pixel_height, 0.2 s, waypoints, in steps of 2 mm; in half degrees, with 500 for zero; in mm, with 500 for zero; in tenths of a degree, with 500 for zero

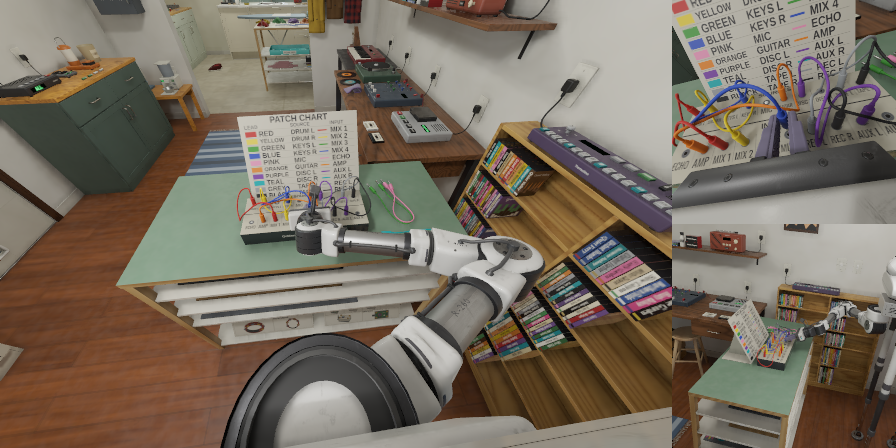R -80 490 503, -11 45 88, 99 0 12, 13. Base. Camera 1357, 0 75 66, 100 0 0

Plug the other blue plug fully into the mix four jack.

R310209430499500500487 B500500500
